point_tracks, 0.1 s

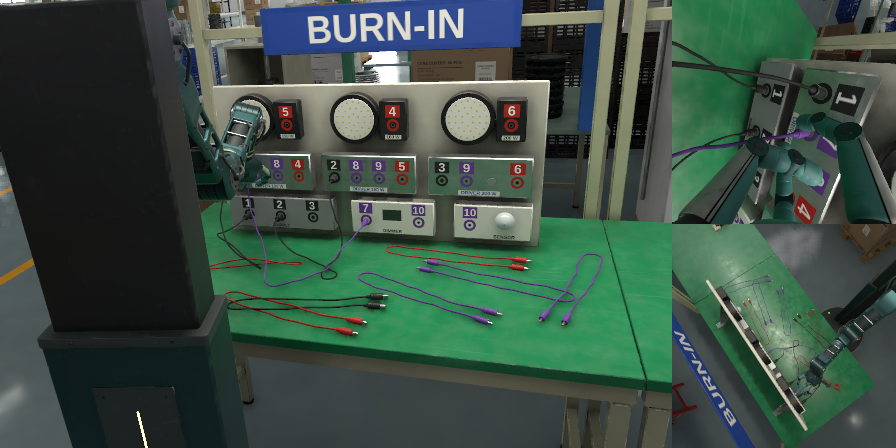R -231 -107 1584, 2 33 94, 39 -87 30, 38, tips 0 30 107, 22 13 152, -22 13 153. Base. Camera 676, -7 -92 -39
0: (240.4, 163.3, 1.470)
1: (243.4, 191.8, 1.575)
2: (252.7, 173.3, 1.592)
3: (0.000, 0.030, 0.107)
4: (0.022, 0.013, 0.152)
5: (-0.022, 0.013, 0.153)
base: (0.000, 0.000, 0.000)

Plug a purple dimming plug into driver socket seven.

0: (240.5, 163.2, 1.471)
1: (244.6, 189.5, 1.577)
2: (251.7, 175.4, 1.590)
3: (0.000, 0.030, 0.106)
4: (0.009, 0.006, 0.152)
5: (-0.008, 0.005, 0.152)
